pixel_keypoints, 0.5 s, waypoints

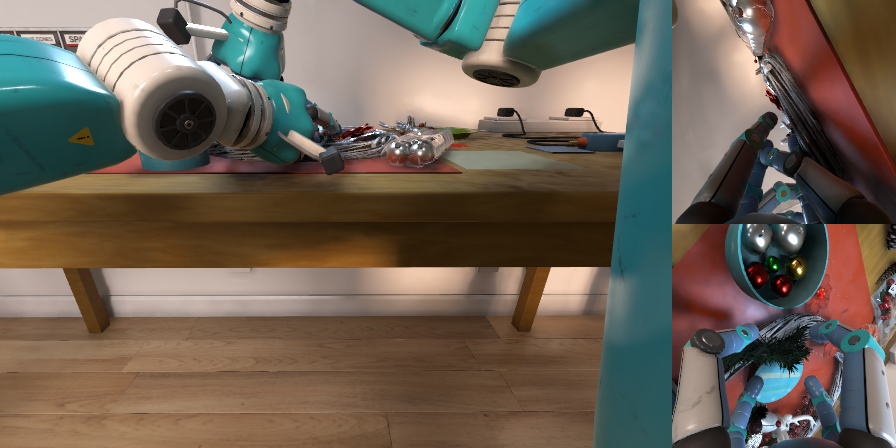R -135 -141 399, -39 64 66, 4 -70 71, 65, tips 0 -40 123, 40 0 123, 0 39 123, -39 0 123. L -21 -119 383, 47 -14 87, 25 97 2, 0, tips 0 -21 111, 18 0 131, 0 -25 131, -15 0 130. Camera 73, 0 -92 -38

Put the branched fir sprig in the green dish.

R423215503399366539408342469t500521494i473500492m500473492r528500492 L421359515486391511482370513t500498498i500500500m500503499r486500500
